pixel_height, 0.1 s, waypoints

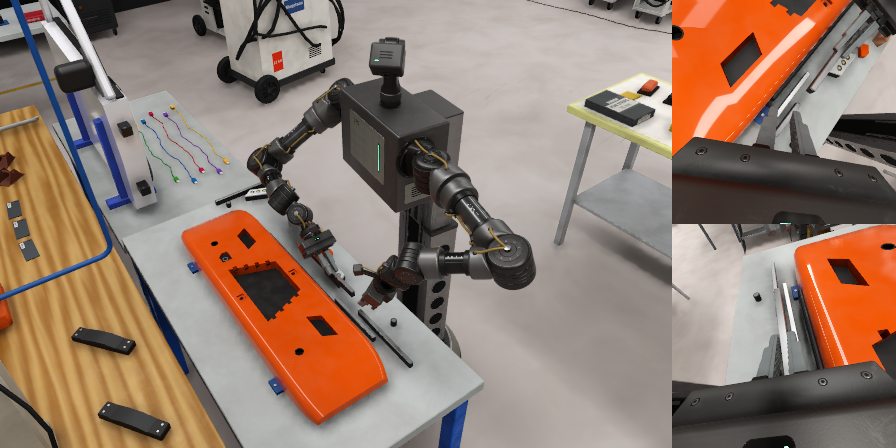R -66 1246 1299, 48 55 -69, -82 0 -57, 11. L 31 1192 1118, -42 84 36, 48 -13 87, 19. Base. Camera 1344, -3 63 78, 100 4 0

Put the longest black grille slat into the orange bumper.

R300272118501500500489 L353300087486535499500 B500500499
